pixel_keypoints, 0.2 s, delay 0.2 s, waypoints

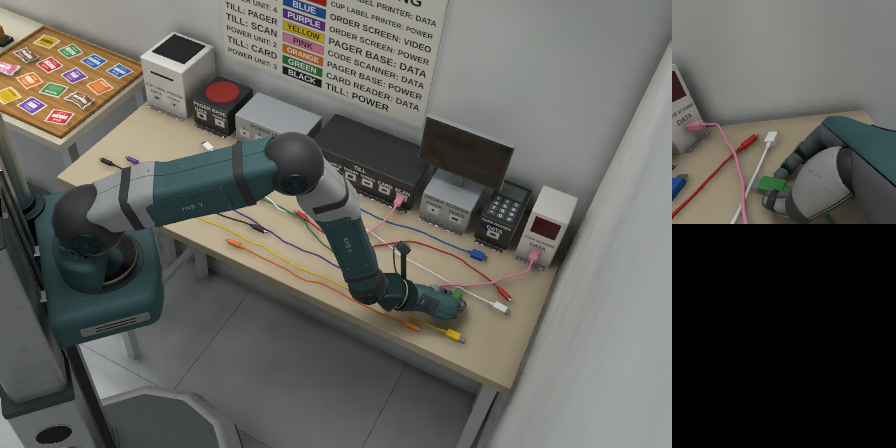R 250 156 1470, 46 -2 89, 77 50 -39, 5, tips 15 33 124, 15 61 126, 7 44 67. Base. Camera 2039, 6 -67 -74

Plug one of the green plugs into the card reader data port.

R588635513614605501621612502t500505499i501494498m500500500 B500500500
